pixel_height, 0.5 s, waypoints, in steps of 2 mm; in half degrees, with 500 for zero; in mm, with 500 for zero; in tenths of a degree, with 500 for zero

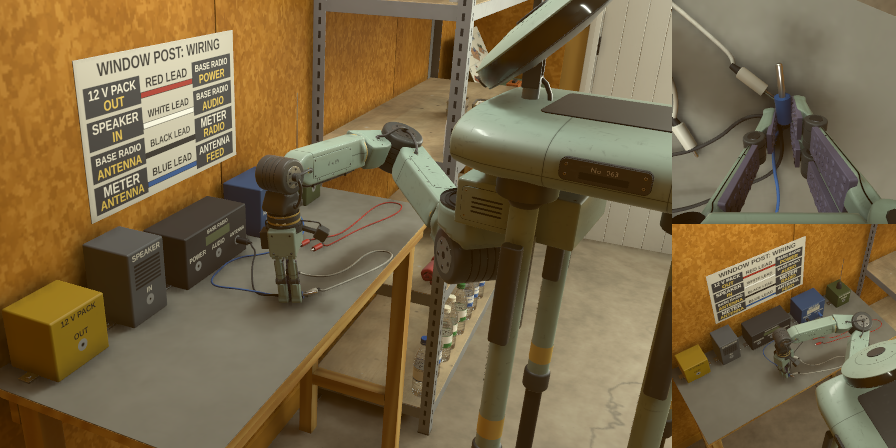R -71 660 1209, 9 100 -1, -12 0 -99, 14. Base. Camera 1531, 1 39 92, 100 -3 0

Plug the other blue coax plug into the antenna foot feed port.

R298289441499500500486 B500500500
